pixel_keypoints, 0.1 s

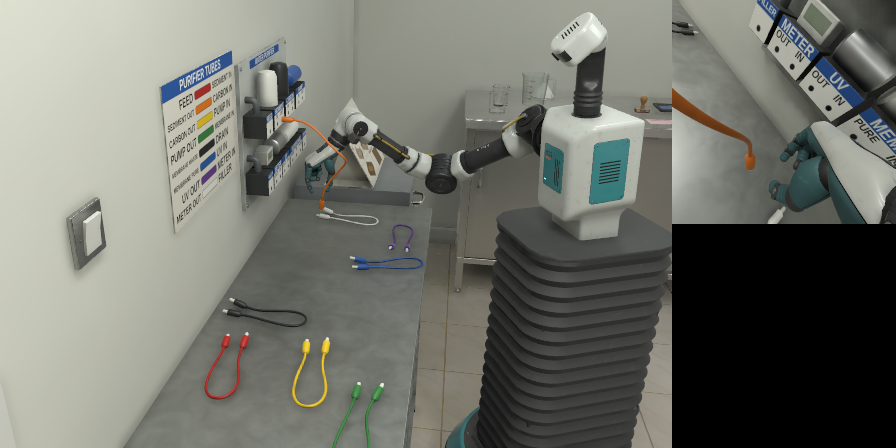R -50 -107 2021, 1 93 36, -97 9 -21, 16, tips 15 25 124, 15 69 125, 6 43 74, -10 40 66, -21 40 59. Base. Camera 1668, 0 -92 -40

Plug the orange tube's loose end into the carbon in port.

R483398495490455495476456494t500500500i500500500m500500500r500500500l500500500 B500500500
